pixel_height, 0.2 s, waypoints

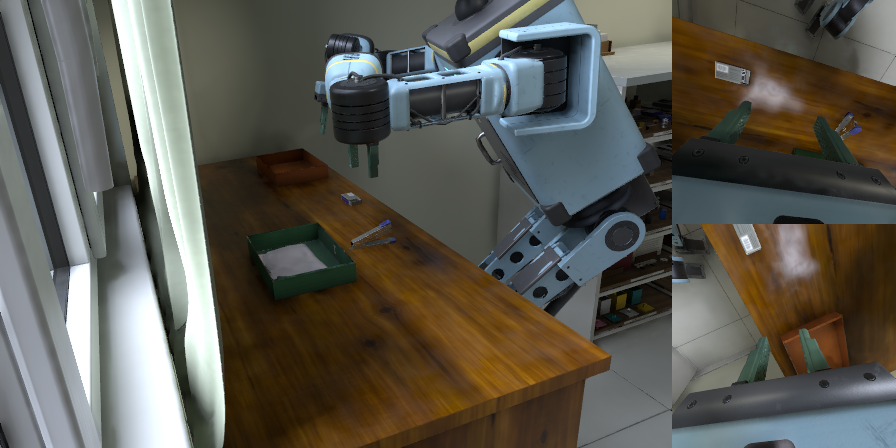R -32 342 1479, -20 98 -5, -95 -21 -24, 40. L 39 374 1230, 1 100 0, 42 0 -91, 85. Base. Camera 492, -2 38 92, 100 6 0

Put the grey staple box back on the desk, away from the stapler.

R331129151500500500500 L363166119500500500500 B519473490
